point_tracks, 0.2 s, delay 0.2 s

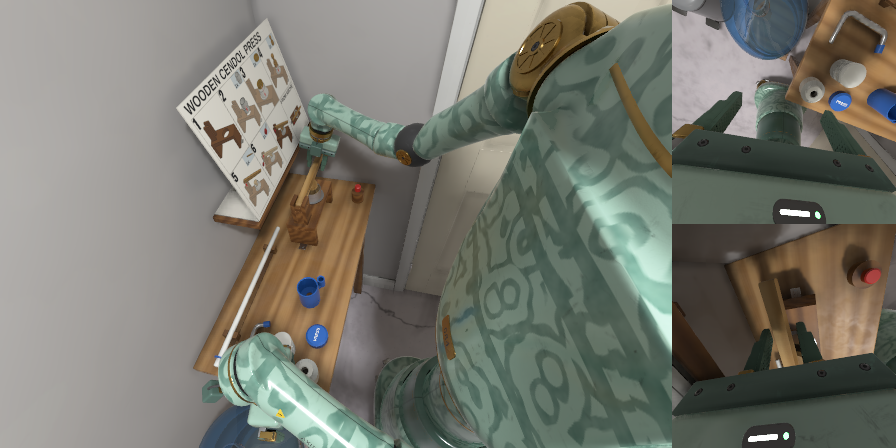R -63 -192 990, -15 54 83, 96 29 -2, 34. L -97 321 571, 5 62 78, 7 -78 62, 110. Base. Camera 1620, -5 -62 -78
0: (319.4, 134.3, 0.891)
1: (307.4, 161.0, 0.991)
2: (323.5, 165.8, 0.990)
10: (268.6, 381.8, 0.477)
11: (288.2, 359.2, 0.611)
12: (276.0, 438.7, 0.531)
base: (0.000, 0.000, 0.000)

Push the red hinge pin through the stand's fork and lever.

0: (324.9, 127.8, 0.873)
1: (311.3, 156.3, 0.972)
2: (330.4, 160.9, 0.972)
